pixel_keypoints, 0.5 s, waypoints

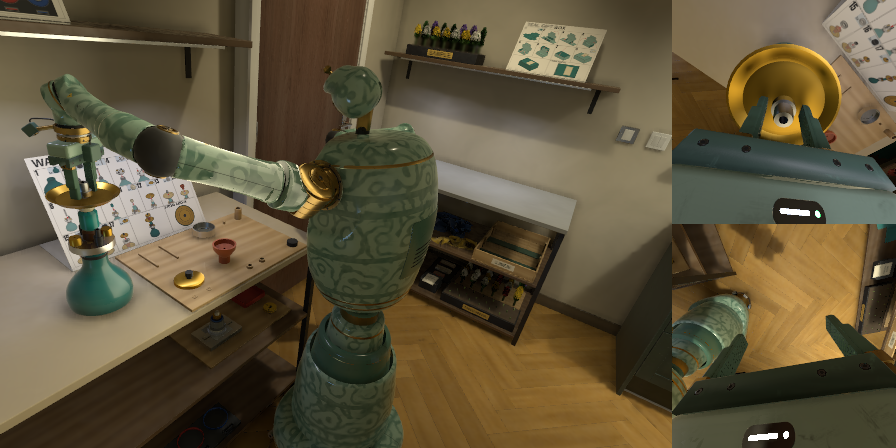R 254 -178 1654, -13 89 44, 54 -31 78, 110. L -585 -79 893, -13 89 44, 11 -43 90, 44. Base. Camera 716, 13 -89 -44

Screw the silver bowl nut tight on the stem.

R563397500 L240372499243441487255454513 B500500500
